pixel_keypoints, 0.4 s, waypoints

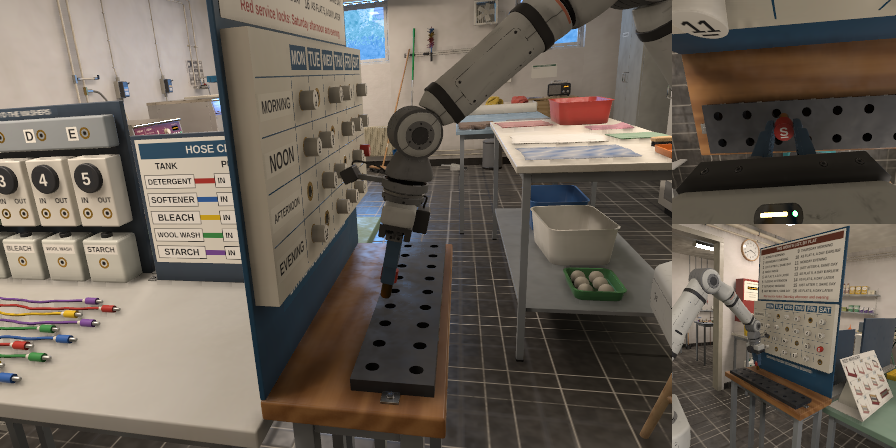R 85 77 773, -13 94 31, 21 -28 94, 25. Camera 1249, -7 -96 -28

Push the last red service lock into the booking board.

R603416610561498628563494595
